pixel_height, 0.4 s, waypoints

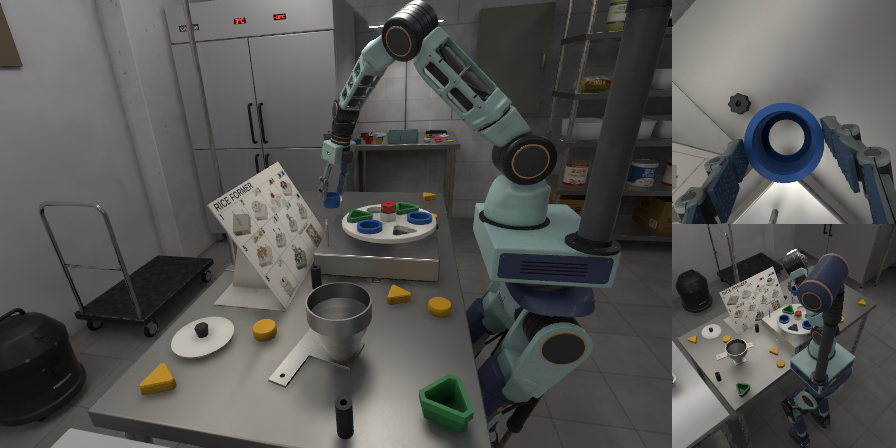R -34 358 1165, -20 96 20, 70 0 71, 71. Base. Camera 502, -2 38 92, 100 6 0

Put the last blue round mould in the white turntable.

R354185173499501499490 B500500500
